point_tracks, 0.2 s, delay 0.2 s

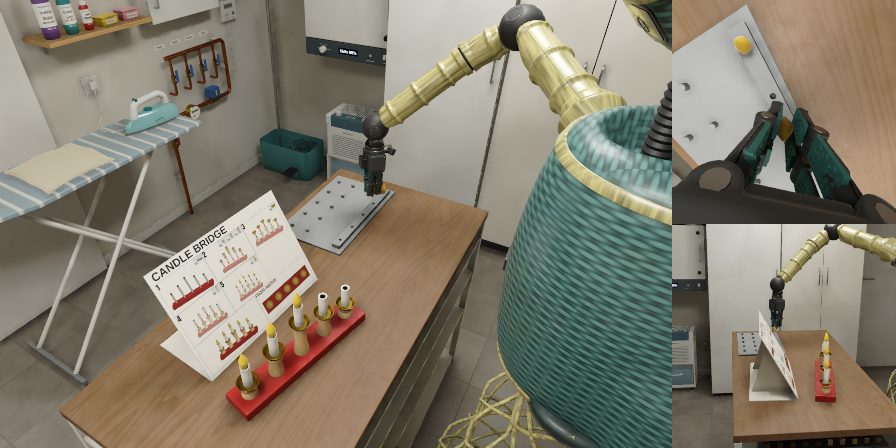R 127 -123 1573, 1 79 61, 28 58 -77, 15. Base. Camera 947, -1 -80 -60
0: (373.1, 156.8, 1.500)
1: (370.1, 184.9, 1.586)
2: (373.5, 190.2, 1.559)
base: (0.000, 0.000, 0.000)

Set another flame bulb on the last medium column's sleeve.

0: (367.4, 160.9, 1.408)
1: (363.9, 192.3, 1.485)
2: (368.8, 194.5, 1.475)
